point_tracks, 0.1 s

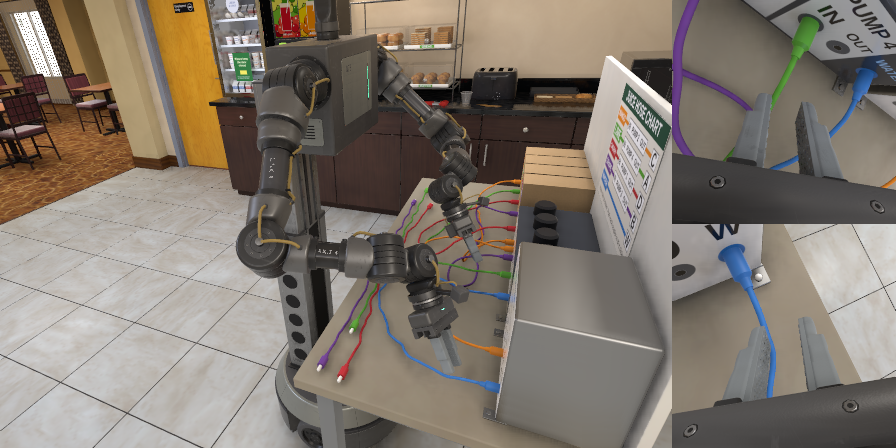R 228 275 780, 34 94 -9, -63 15 -76, 25. L 391 92 1097, 41 91 -4, -19 4 -98, 22. Base. Camera 715, -7 -88 -47
0: (428.3, 304.3, 0.791)
1: (454.7, 357.7, 0.797)
2: (445.5, 367.2, 0.763)
10: (457.5, 216.7, 1.101)
11: (477.1, 256.9, 1.076)
12: (474.7, 255.0, 1.117)
base: (0.000, 0.000, 0.000)

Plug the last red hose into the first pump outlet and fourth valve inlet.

0: (417.3, 300.0, 0.808)
1: (441.4, 356.0, 0.801)
2: (428.8, 362.8, 0.771)
10: (449.4, 208.0, 1.143)
11: (470.7, 245.1, 1.130)
12: (466.6, 242.9, 1.172)
base: (0.000, 0.000, 0.001)
